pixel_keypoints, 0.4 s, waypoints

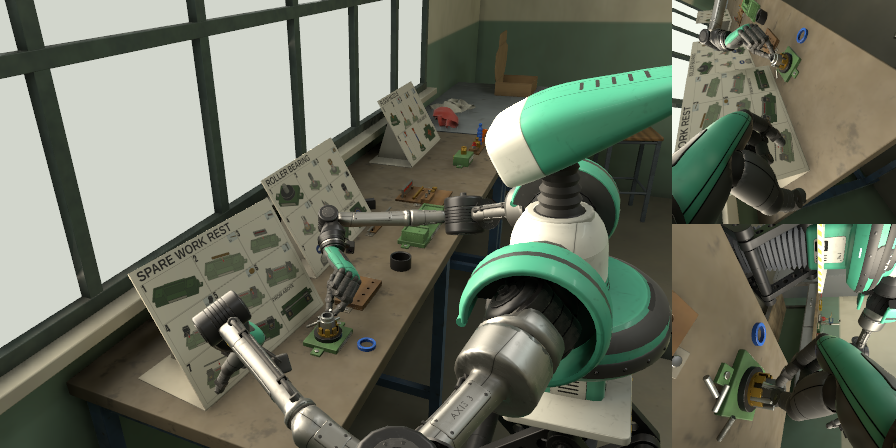R -7 191 1285, -39 89 -22, 77 18 -62, 0, tips 16 38 124, 17 57 125, 6 44 69, -10 41 60, -22 40 55. L -175 256 971, -37 78 50, -41 34 -84, 39, tips 15 -10 125, 15 -83 126, 6 -44 74, -10 -40 66, -22 -39 59. Base. Camera 782, -3 -91 -42

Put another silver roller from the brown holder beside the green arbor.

R514551501491622499499626499t500500499i500500500m500500501r500500500l500500501 L418649500388735502406708498t500500500i500499500m500500500r500500499l501500499 B500500500
